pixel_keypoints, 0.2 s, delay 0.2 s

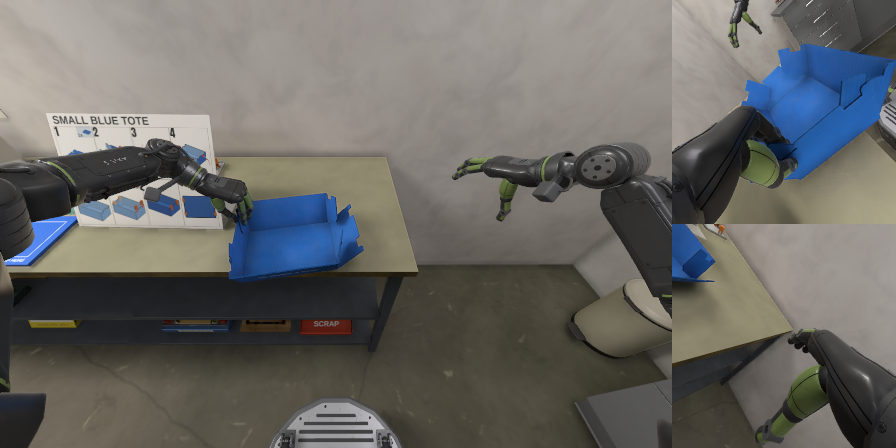R 340 -67 568, -7 49 87, -52 -76 39, 96, tips 15 -22 118, 21 116 118, 4 116 119, -12 117 116, -28 114 96. L -246 -10 630, 17 70 70, -98 12 13, 0, tips 17 -31 123, 21 -47 124, 5 -45 124, -12 -44 121, -27 -48 109. Base. Head 0 46. Camera 520, 0 -70 -72

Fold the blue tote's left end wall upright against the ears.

R679402503661483503626431504t500500500m500500500r500499500l500500500 L383439502402493501409492501t501472488i498519490m500509494r500501499l500500500 B500500500
